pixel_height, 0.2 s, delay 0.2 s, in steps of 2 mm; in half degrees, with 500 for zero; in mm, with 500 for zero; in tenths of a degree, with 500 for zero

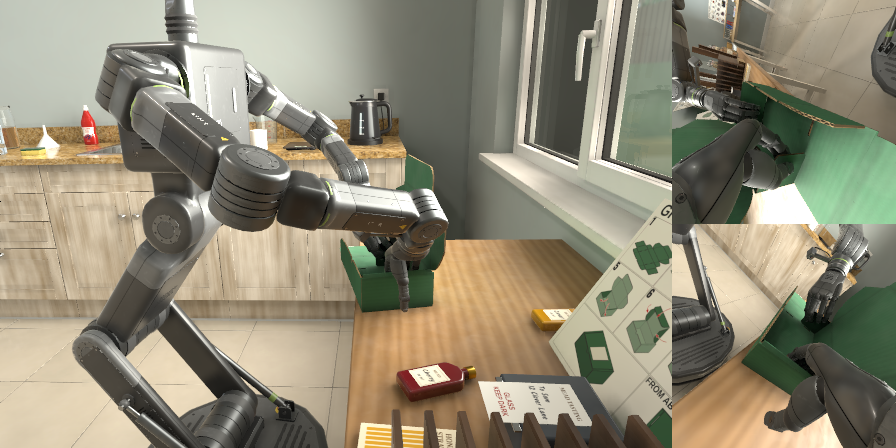R 113 415 854, 2 100 0, -13 0 99, 73, tips 15 5 125, 21 94 125, 4 94 125, -12 97 122, -27 96 106. L 104 417 1103, 52 86 -5, 20 -6 98, 0, tips 16 -41 124, 21 -54 125, 8 -51 125, -12 -47 120, -28 -50 110. Base. Camera 1216, -1 29 96, 100 3 0

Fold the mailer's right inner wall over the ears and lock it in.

R399292401499492502496t500503500i499499500m499499500r499499500l500502499 L381256393501500502500t505461476i498522489m497512493r500503499l500499500 B500500500
